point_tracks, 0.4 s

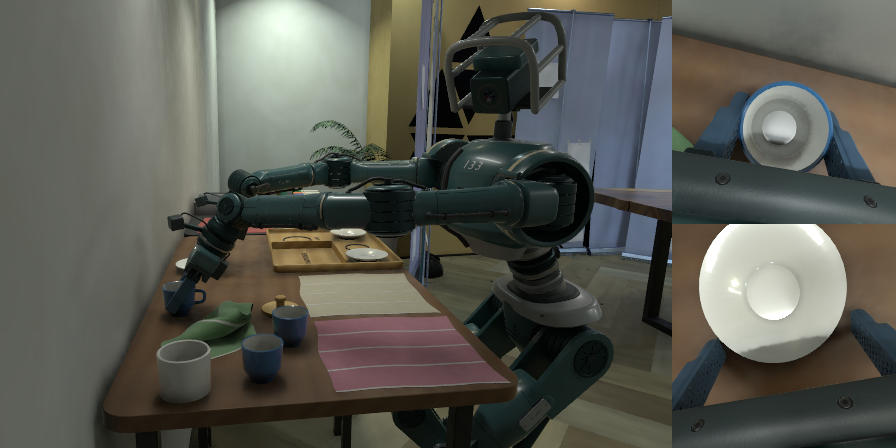R -298 96 1284, -36 92 14, -18 -21 96, 110. L -309 145 993, -58 81 6, -19 -20 96, 61. Base. Camera 1185, 2 -98 -21
0: (231.0, 216.9, 1.267)
1: (213.9, 269.4, 1.221)
2: (216.2, 254.4, 1.346)
10: (209.7, 247.6, 0.986)
11: (176.8, 291.3, 1.032)
12: (172.0, 305.7, 0.954)
base: (0.000, 0.000, 0.000)

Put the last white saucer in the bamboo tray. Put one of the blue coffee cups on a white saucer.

0: (224.5, 217.2, 1.264)
1: (207.1, 269.8, 1.218)
2: (210.1, 254.8, 1.343)
10: (209.7, 247.6, 0.985)
11: (176.5, 292.1, 1.027)
12: (172.4, 304.8, 0.958)
